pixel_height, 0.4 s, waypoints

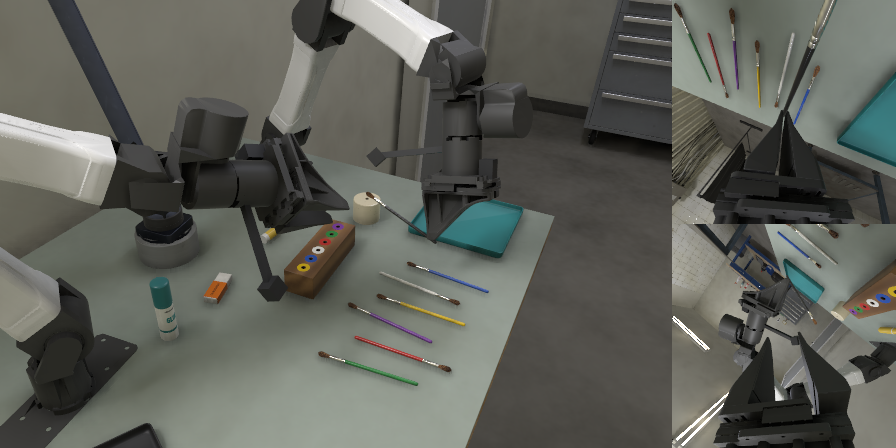R 1 392 624, 77 30 57, -55 76 34, 36. L 153 480 711, 3 92 -39, 50 33 80, 4. Camera 567, 1 55 84, 100 -1 0

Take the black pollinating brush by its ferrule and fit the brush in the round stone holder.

R323183174492484490500 L409216110494497527496
